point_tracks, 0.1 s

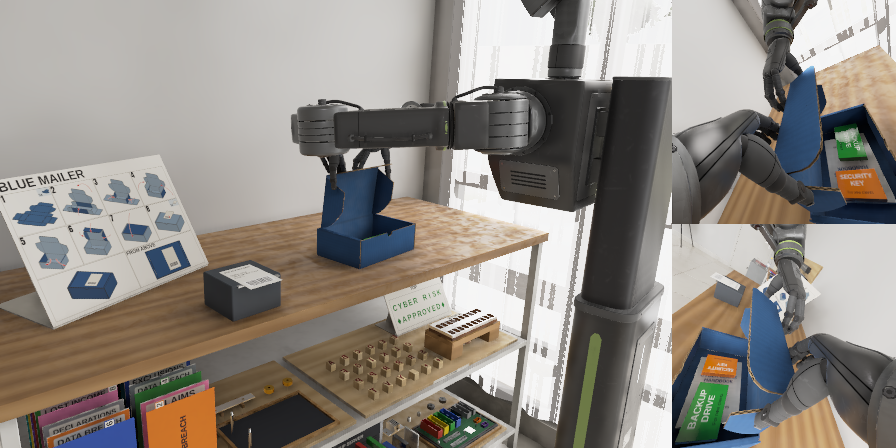R 103 -138 1542, -11 99 9, -94 -8 -33, 77, tips 14 -6 104, 17 83 106, 3 83 105, -11 84 102, -23 83 88. L 6 -114 1442, 16 92 36, -27 39 -88, 78, tips 14 7 104, 17 -84 105, 3 -84 106, -11 -84 102, -23 -83 88. Base. Camera 487, 2 -96 -27
0: (377.2, 130.0, 1.531)
1: (387.8, 175.2, 1.558)
2: (355.9, 171.4, 1.526)
3: (0.014, -0.006, 0.104)
4: (0.017, 0.083, 0.106)
5: (0.003, 0.083, 0.105)
6: (-0.011, 0.084, 0.102)
7: (-0.023, 0.083, 0.088)
10: (329.8, 134.1, 1.399)
11: (332.1, 185.4, 1.399)
12: (342.0, 173.1, 1.486)
13: (0.014, 0.007, 0.104)
14: (0.017, -0.084, 0.105)
15: (0.003, -0.084, 0.106)
16: (-0.011, -0.084, 0.102)
17: (-0.023, -0.083, 0.088)
base: (0.000, 0.000, 0.000)

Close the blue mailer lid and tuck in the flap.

0: (384.9, 134.3, 1.514)
1: (391.3, 179.8, 1.541)
2: (365.2, 176.0, 1.508)
3: (0.014, -0.003, 0.105)
4: (0.018, 0.083, 0.105)
5: (0.003, 0.084, 0.105)
10: (338.4, 138.7, 1.384)
11: (339.7, 189.6, 1.396)
12: (350.3, 178.0, 1.466)
13: (0.015, 0.002, 0.105)
14: (0.018, -0.083, 0.105)
